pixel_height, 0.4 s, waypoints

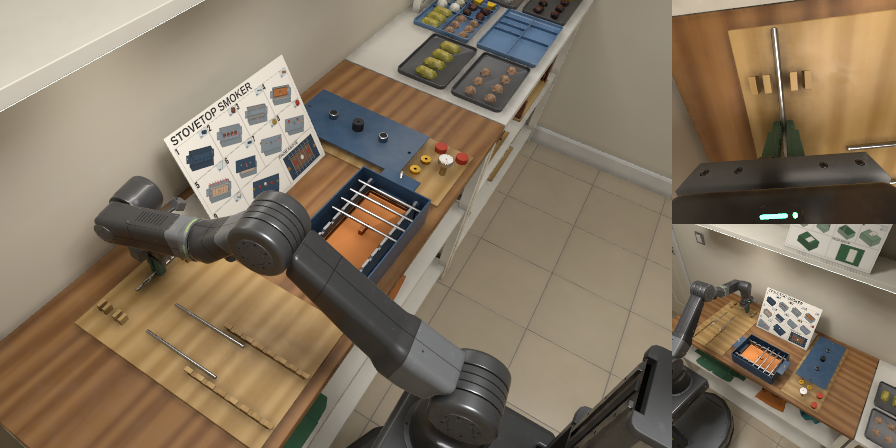R -332 1015 733, 0 100 0, 84 0 -55, 7. Base. Camera 1036, 5 75 66, 100 -7 0

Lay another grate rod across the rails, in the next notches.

R198257115500450500493 B500500500
